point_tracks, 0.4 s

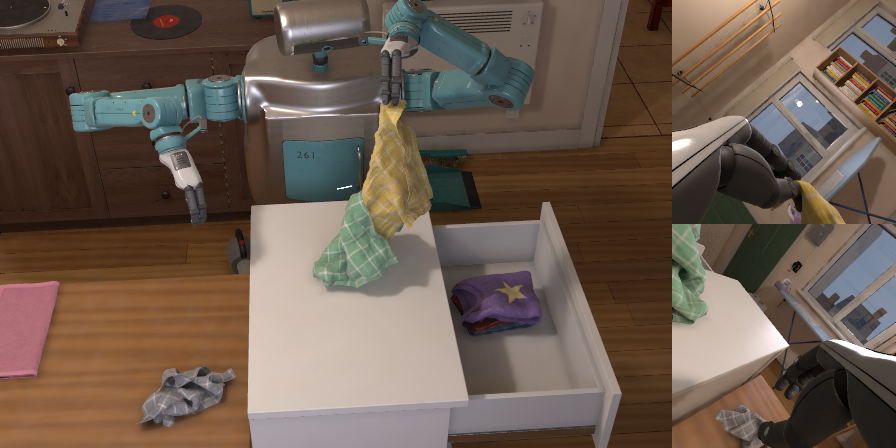R -298 -25 1966, 8 85 51, 37 45 -81, 40, tips 15 20 124, 21 74 126, 4 74 126. L 101 -237 1744, -8 99 -10, 10 10 99, 0, tips 14 -39 125, 22 -51 126, 4 -49 125. Base. Camera 1600, -2 -76 -65
0: (185.4, 161.3, 1.904)
1: (191.3, 205.3, 1.990)
2: (198.3, 217.6, 1.942)
3: (0.015, 0.020, 0.124)
4: (0.021, 0.074, 0.126)
5: (0.004, 0.074, 0.126)
10: (393.1, 35.7, 1.756)
11: (388.8, 98.8, 1.754)
12: (388.3, 96.3, 1.734)
13: (0.014, -0.039, 0.125)
14: (0.022, -0.051, 0.126)
15: (0.004, -0.049, 0.125)
base: (0.000, 0.000, 0.000)

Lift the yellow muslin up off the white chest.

0: (185.3, 161.2, 1.904)
1: (191.2, 205.3, 1.990)
2: (198.3, 217.6, 1.942)
3: (0.015, 0.019, 0.125)
10: (385.4, 15.7, 1.746)
11: (380.6, 77.7, 1.733)
12: (380.1, 73.8, 1.713)
13: (0.016, -0.052, 0.121)
14: (0.020, -0.043, 0.123)
15: (0.004, -0.047, 0.124)
